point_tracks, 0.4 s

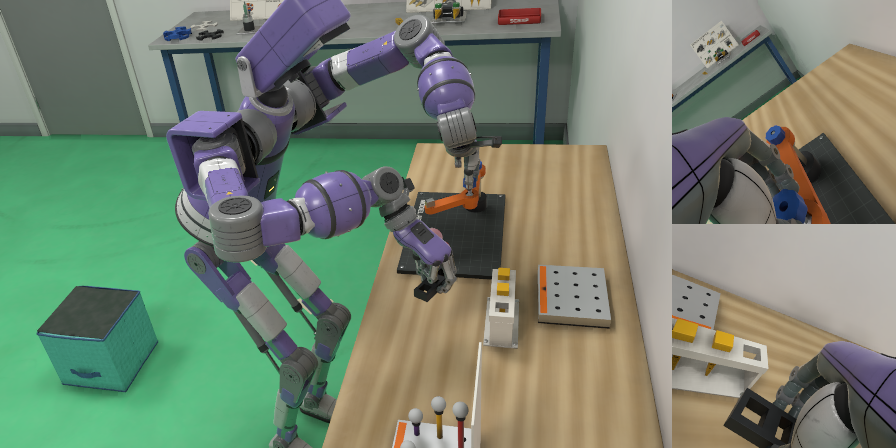R 196 114 1293, 12 83 55, 74 29 -60, 26, tips 15 26 124, 24 67 126, 6 67 125, -10 43 56. L 315 -103 1517, 14 81 57, -25 59 -77, 22, tips 15 -27 124, 25 -63 125, 5 -65 125, -11 -43 56. Base. Camera 970, -12 -83 -55
0: (430.9, 230.7, 1.227)
1: (423.6, 276.1, 1.307)
2: (443.0, 284.1, 1.279)
3: (0.015, 0.026, 0.124)
4: (0.024, 0.067, 0.126)
5: (0.006, 0.067, 0.125)
6: (-0.010, 0.043, 0.056)
10: (468.2, 133.8, 1.448)
11: (468.4, 184.0, 1.501)
12: (470.0, 174.5, 1.533)
13: (0.015, -0.027, 0.124)
14: (0.025, -0.063, 0.125)
15: (0.005, -0.065, 0.125)
16: (-0.011, -0.043, 0.056)
base: (0.000, 0.000, 0.000)

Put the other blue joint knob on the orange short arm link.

0: (430.9, 230.5, 1.227)
1: (426.6, 277.2, 1.302)
2: (439.7, 282.6, 1.284)
3: (0.017, 0.052, 0.115)
4: (0.022, 0.054, 0.121)
5: (0.005, 0.055, 0.120)
10: (468.2, 139.1, 1.455)
11: (469.0, 187.2, 1.513)
12: (470.0, 180.9, 1.534)
13: (0.016, -0.052, 0.115)
14: (0.022, -0.049, 0.121)
15: (0.005, -0.053, 0.120)
